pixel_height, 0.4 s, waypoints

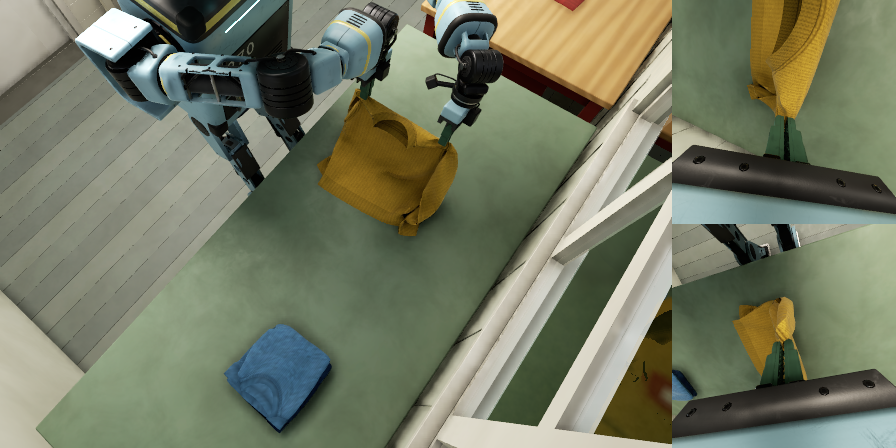R 49 969 752, -10 99 -13, 60 16 78, 4. L 242 969 608, -20 94 -26, 58 33 75, 3. Base. Camera 1180, -3 93 37, 100 3 0

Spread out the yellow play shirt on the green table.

R361096212500500500498 L440143212500500500499 B500515499
